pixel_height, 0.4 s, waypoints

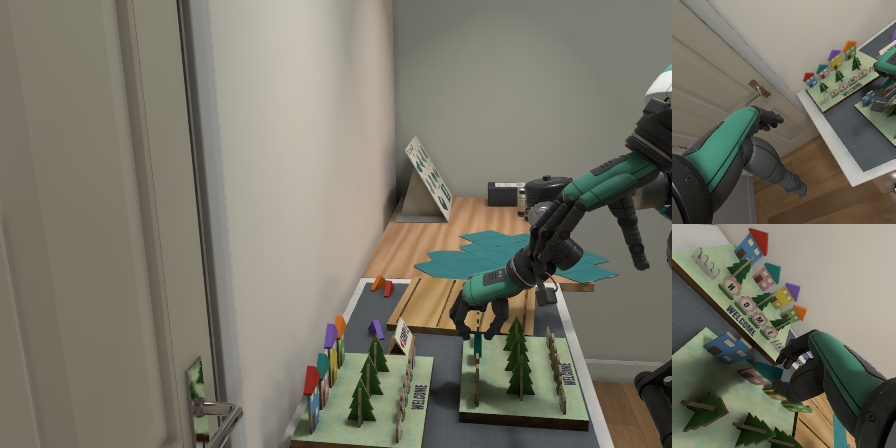R 232 500 1112, -4 94 34, -98 -11 18, 23, tips 15 28 124, 24 66 125, 7 65 125, -10 40 63, -22 40 58. L 297 261 777, 1 100 -1, 98 -1 -19, 96, tips 15 12 123, 21 -106 124, 4 -106 125, -13 -107 122, -28 -104 102. Base. Camera 621, -1 25 97, 100 4 0

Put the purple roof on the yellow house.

R458310145494490499500t500500500i500499500m500500500r500500503l501499502 L588259360 B500500500
